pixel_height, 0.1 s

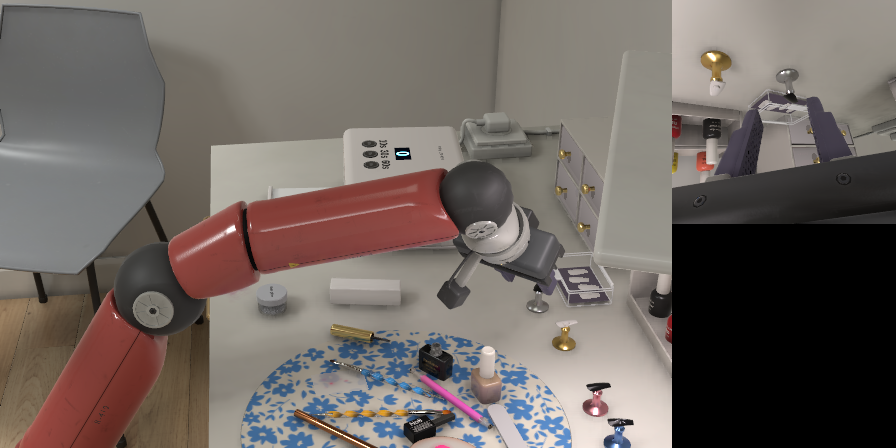R 219 680 1057, 38 76 52, -80 0 60, 41. Camera 752, -1 50 87, 100 2 0

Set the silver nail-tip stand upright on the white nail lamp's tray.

R528279063500505500502
